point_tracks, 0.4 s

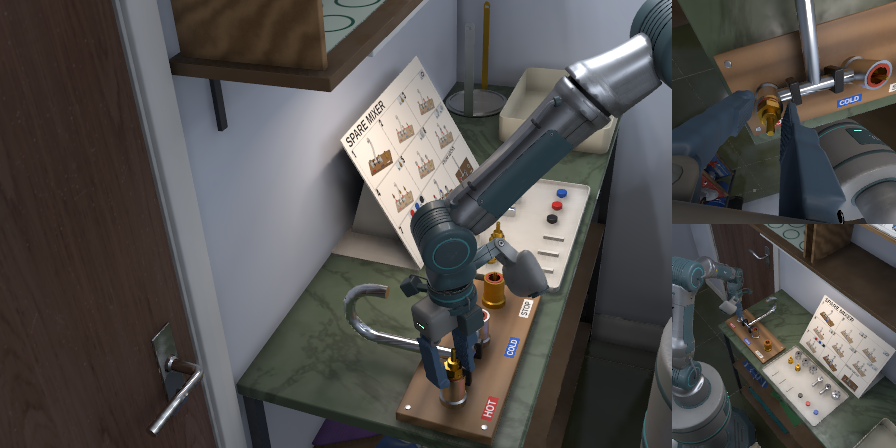R 191 208 1188, 20 77 60, 80 -48 36, 38. Base. Camera 924, -8 -83 -55
0: (452.5, 304.6, 1.115)
1: (446.9, 371.5, 1.177)
2: (475.2, 350.6, 1.198)
base: (0.000, 0.000, 0.000)

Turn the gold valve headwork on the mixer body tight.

0: (451.1, 307.3, 1.110)
1: (448.6, 375.0, 1.171)
2: (462.0, 346.4, 1.207)
